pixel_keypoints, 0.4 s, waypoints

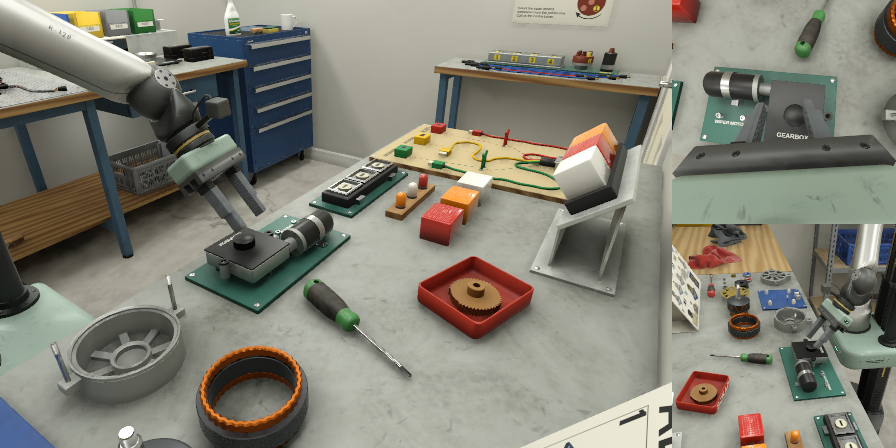R -138 -14 691, 58 80 17, -38 45 -81, 47. Base. Camera 415, 0 -88 -48

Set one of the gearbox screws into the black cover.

R388379565440458565431474593 B500500500
